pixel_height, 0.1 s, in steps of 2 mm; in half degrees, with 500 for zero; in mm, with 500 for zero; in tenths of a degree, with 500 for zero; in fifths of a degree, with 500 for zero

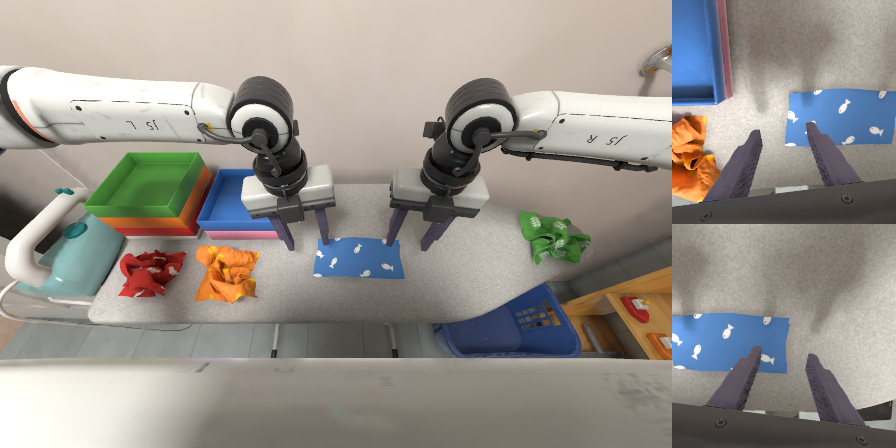R 146 393 233, -4 100 -2, 99 3 -14, 59. L -57 389 233, 8 100 0, 99 -8 14, 58. Base. Head 0 55. Camera 1345, 0 82 57, 100 0 0

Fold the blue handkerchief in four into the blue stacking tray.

R405240474502487500502 L307239477502512500502 B500500500 E500500
